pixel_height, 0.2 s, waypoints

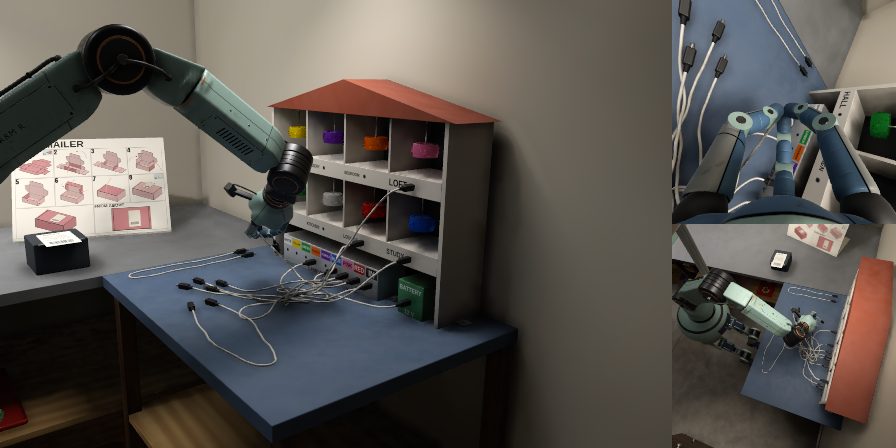R -163 330 1250, -32 65 69, 64 -39 67, 1, tips 0 -9 148, 8 4 148, -7 4 148. Base. Camera 454, 0 24 97, 100 -1 0

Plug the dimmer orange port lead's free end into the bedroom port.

R254230121500470500501t500514493i482490488m516491489 B500500500
